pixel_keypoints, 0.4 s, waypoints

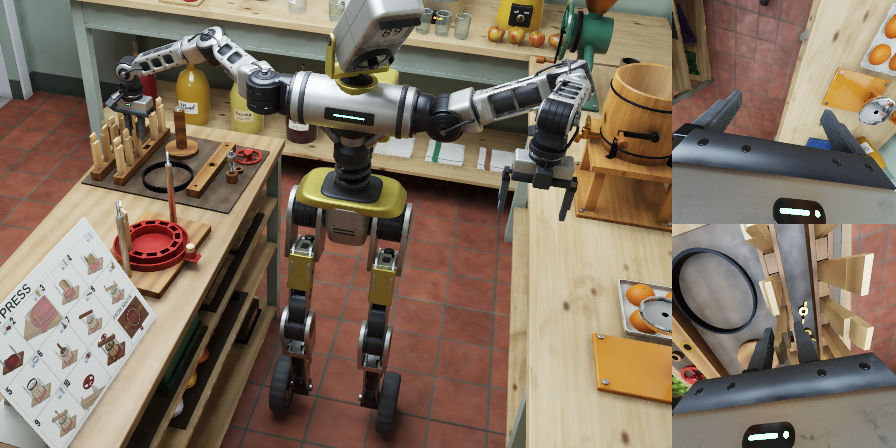R -605 -276 2249, -5 80 59, -96 -20 18, 28. L 393 -30 1489, -5 80 60, 98 16 -13, 110. Base. Camera 1273, 5 -80 -60

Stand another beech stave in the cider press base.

R296312502308368502294364502 L706400500 B500500500
